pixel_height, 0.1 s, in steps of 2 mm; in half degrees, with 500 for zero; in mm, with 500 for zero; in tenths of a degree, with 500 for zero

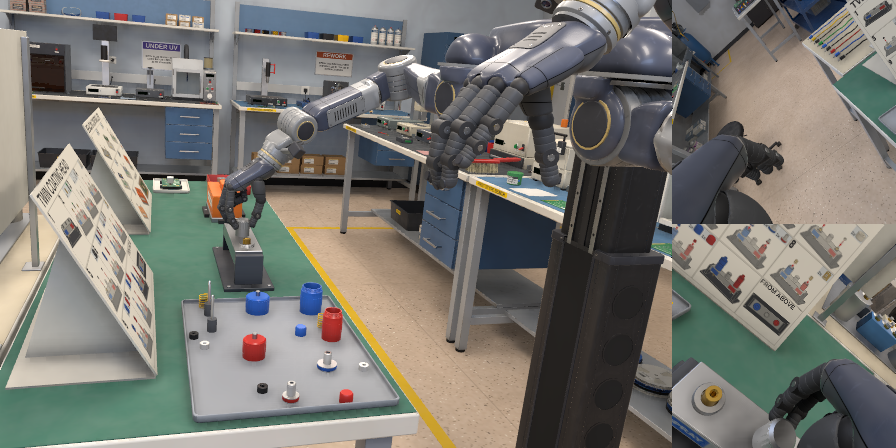R -172 347 1258, 1 100 -1, -94 0 -34, 22, tips 14 27 124, 24 63 126, 6 64 125, -10 42 56, -22 42 51. L 154 87 551, 0 100 0, 96 0 27, 96, tips 15 12 123, 21 -106 124, 4 -106 125, -13 -107 122, -28 -104 102. Base. Camera 1314, 2 26 97, 100 -8 0

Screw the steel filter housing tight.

R242221483501532500485t502514497i499491498m500493498r500501500l500500500 L495172613 B500500500
